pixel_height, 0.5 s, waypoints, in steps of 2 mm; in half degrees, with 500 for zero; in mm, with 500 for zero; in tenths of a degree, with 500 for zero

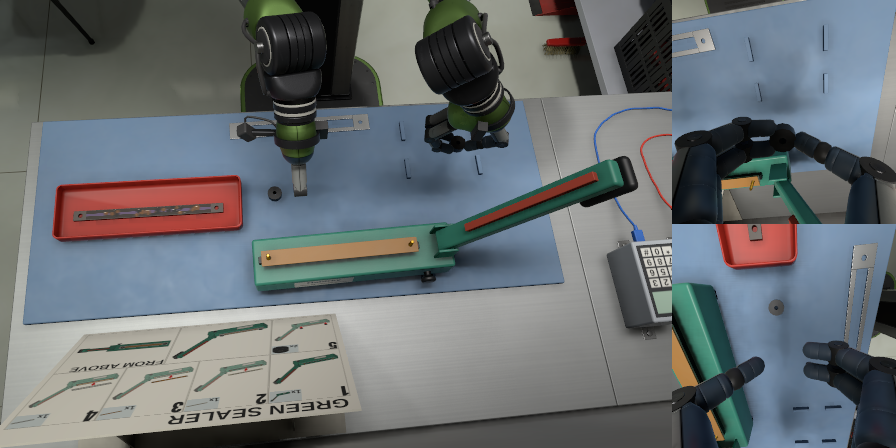R -15 784 363, 0 100 -1, -11 1 99, 37, tips 0 -28 129, 12 26 131, -12 26 131. L 248 748 389, -1 100 1, 99 1 -13, 16, tips 0 18 129, 12 -16 130, -12 -15 130. Base. Camera 1756, 6 95 32, 100 -6 0

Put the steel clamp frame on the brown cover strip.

R261115462501500500501t500500500i500499500m500499500 L455146504500500500485t500493497i500507497m500505498 B500500500
